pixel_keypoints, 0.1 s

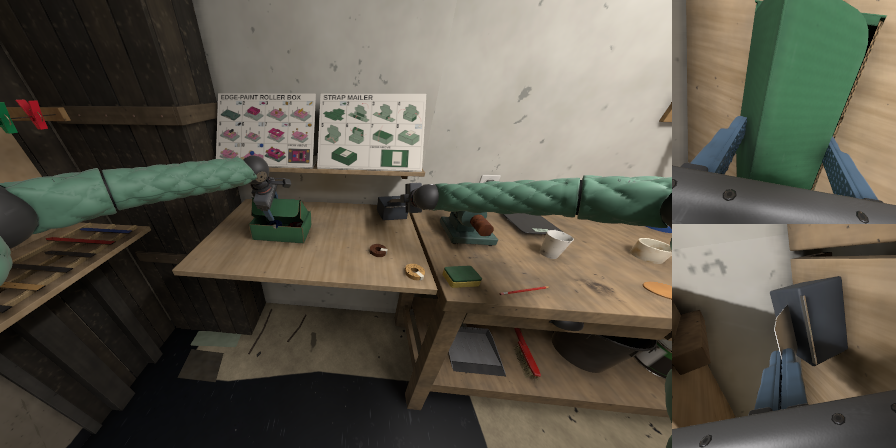R 286 -108 947, -10 -9 99, 4 99 10, 0. L -246 -60 884, 5 53 84, -10 84 -53, 76. Base. Head -8 31. Camera 539, 0 -85 -52

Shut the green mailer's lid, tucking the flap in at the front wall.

R579460500566455499566466501 L428447508435490508440465503 B500500500 E501500
